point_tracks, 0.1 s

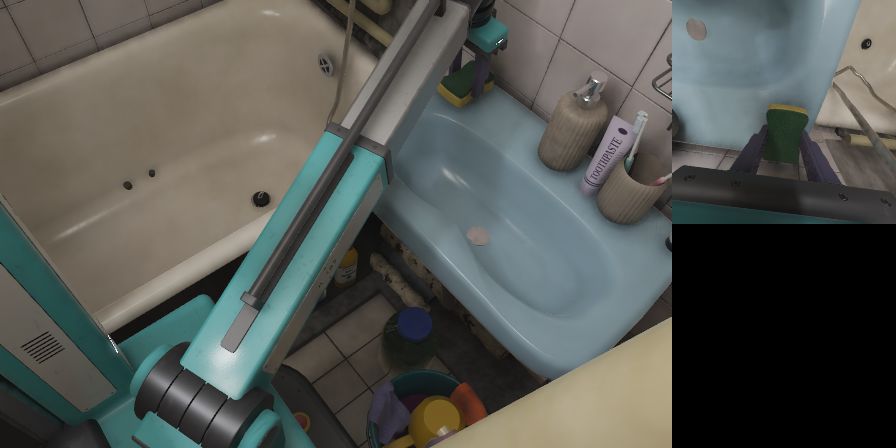R 253 -278 1118, 14 45 88, -61 -66 43, 52. Camera 1379, 2 -56 -83
0: (469.2, 34.3, 1.012)
1: (478.4, 90.2, 1.103)
2: (452.2, 69.8, 1.134)

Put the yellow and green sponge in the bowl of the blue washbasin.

0: (458.7, 37.8, 0.983)
1: (470.3, 93.7, 1.074)
2: (444.4, 73.0, 1.105)
